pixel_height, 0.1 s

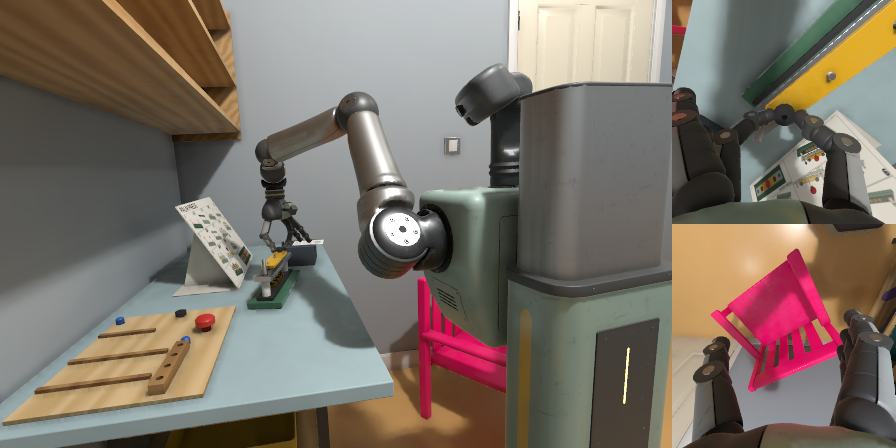R 626 204 1188, 0 100 0, -96 0 -27, 126, tips 0 -75 145, 23 74 147, 0 74 147, -23 74 147. L -188 218 1021, 0 100 0, -76 0 -65, 20, tips 0 20 144, 23 -96 134, 0 -17 145, -23 -93 137. Base. Camera 338, -1 15 99, 100 6 0

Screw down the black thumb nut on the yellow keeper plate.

R514218134500500500500 L279245120500554500485t500489496i500507505m500515495r500504503 B500500500
